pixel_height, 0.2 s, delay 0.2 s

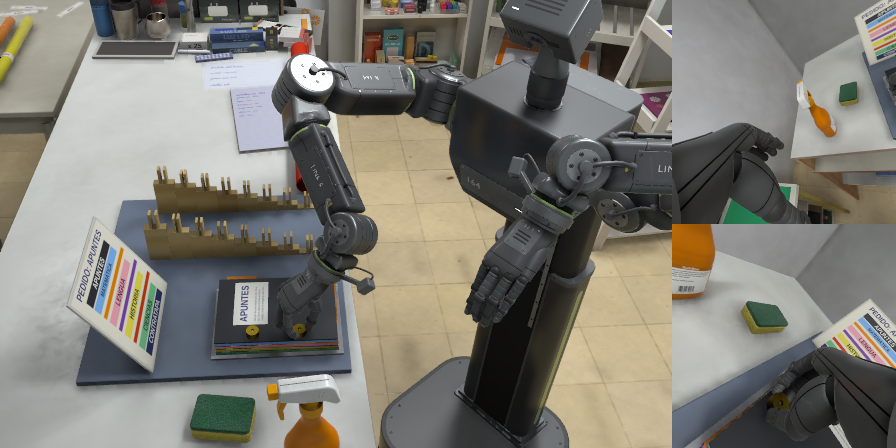R -51 928 791, 0 100 0, -91 0 -41, 13, tips 13 26 104, 20 51 105, 4 52 105, -8 36 47, -18 35 43. L 224 684 648, 0 100 0, 75 0 66, 81, tips 13 10 103, 18 -89 104, 3 -90 105, -11 -90 102, -24 -88 86. Base. Camera 990, 1 66 75, 100 -1 0

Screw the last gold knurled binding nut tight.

R299328061500516500487t508527487i498488495m500484492r500499501l500500500 L496292306 B500500500
